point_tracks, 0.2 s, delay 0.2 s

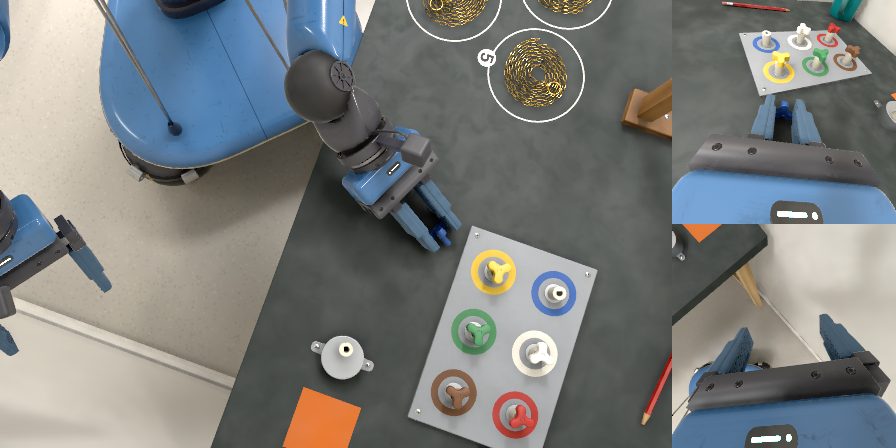R -283 83 667, 15 60 79, -78 56 -28, 94. L 120 7 794, 62 68 40, -71 70 -9, 26. Camera 1608, 1 -12 -99
0: (-16.5, 236.2, 0.572)
1: (101.1, 272.6, 0.683)
2: (-1.4, 341.1, 0.651)
10: (376.7, 156.0, 0.745)
11: (422.8, 242.3, 0.792)
12: (450.1, 215.0, 0.796)

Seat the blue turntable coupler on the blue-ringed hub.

10: (378.6, 149.8, 0.717)
11: (427.1, 238.8, 0.764)
12: (453.5, 212.3, 0.768)
